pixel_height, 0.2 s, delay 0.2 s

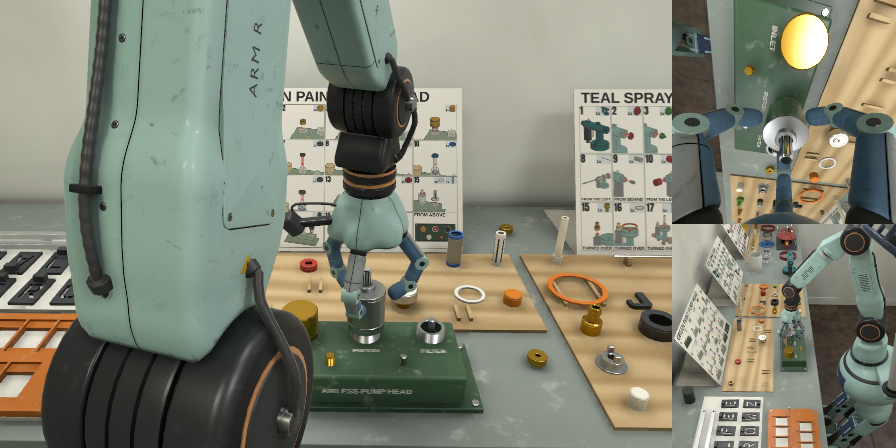R 38 399 584, 1 100 1, 33 -1 94, 53, tips 0 -34 135, 30 17 136, -30 17 136. Base. Camera 501, 0 45 89, 100 0 0

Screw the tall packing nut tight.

R366297102499400499501t500500500i501500500m500501501
